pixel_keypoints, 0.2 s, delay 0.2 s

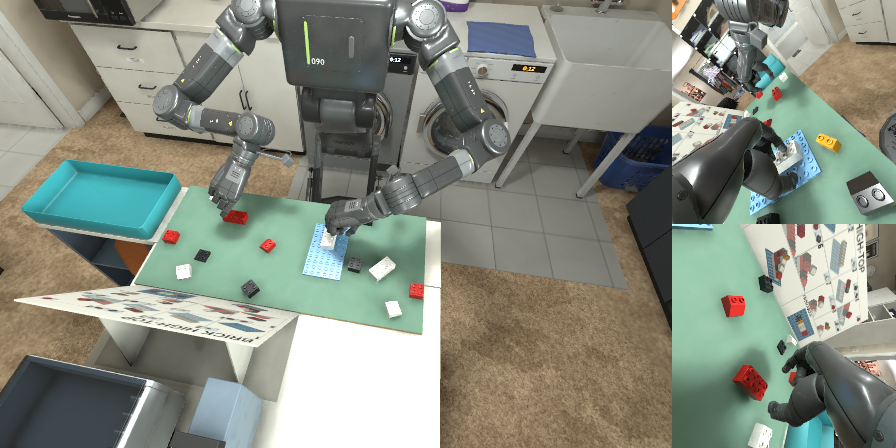R -291 -54 901, -46 43 77, -20 80 -57, 30, tips 15 16 124, 15 78 125, 6 43 75, -10 40 66, -21 39 60. L 9 15 882, -17 60 78, 97 26 1, 20, tips 15 -22 124, 15 -72 126, 6 -43 74, -10 -40 66, -21 -39 60. Base. Camera 781, -1 -58 -81

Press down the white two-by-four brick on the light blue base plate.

R402432500395458500388479500t500500500i500500500m500499500r500500500l500500500 L514468484513516485495509485t500500500i500500500m500500500r500500499l500500500 B500500500
